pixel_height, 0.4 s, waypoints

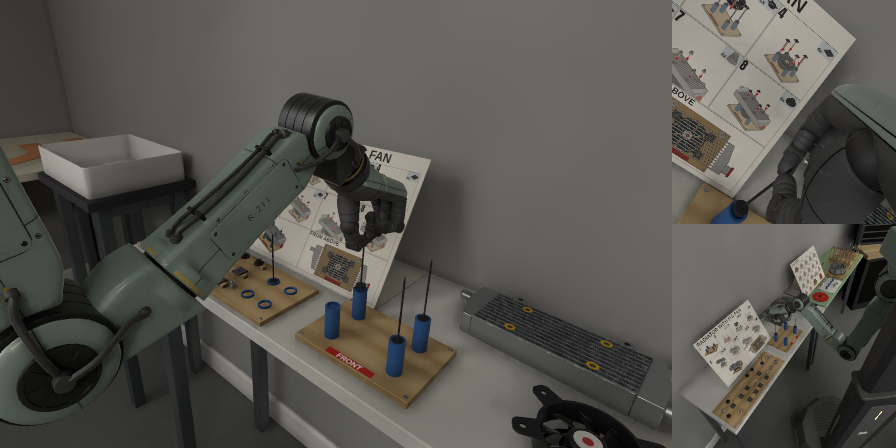R 64 303 627, 8 99 9, 65 -12 75, 0, tips 22 46 128, 25 64 131, 8 52 83, -13 49 74. Base. Camera 445, 1 39 92, 100 -4 0

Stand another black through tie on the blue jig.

R367248136t500502499i501498499m500500500r500500500 B500500500
